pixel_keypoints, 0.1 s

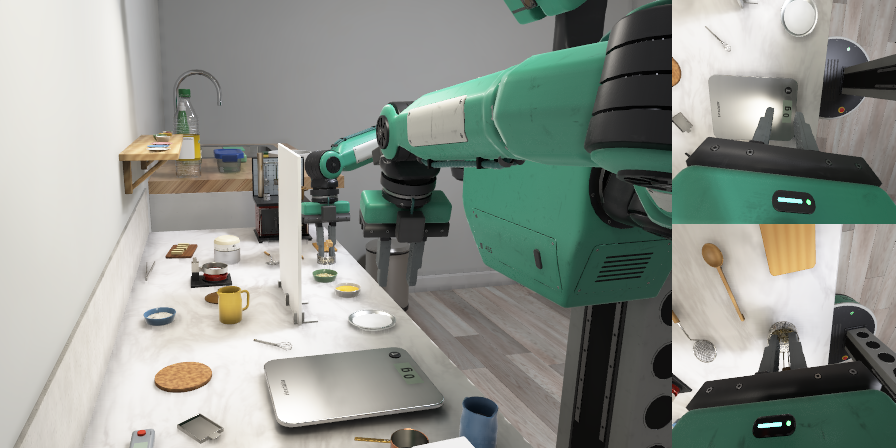R -23 67 1355, 3 99 10, 97 -5 25, 14. L 84 71 775, -5 88 47, 99 -1 12, 30. Base. Camera 405, 1 -97 -23

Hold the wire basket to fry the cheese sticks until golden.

R488452496 L569458500 B500500500
